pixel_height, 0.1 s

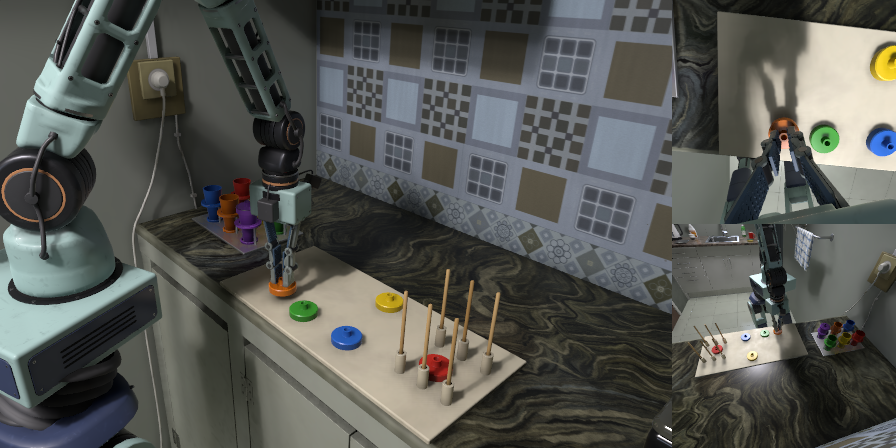R -93 502 869, -1 100 0, 89 1 -46, 13. Base. Camera 560, 1 42 91, 100 -2 0

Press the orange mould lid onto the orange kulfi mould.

R277253087500500500497 B500500500
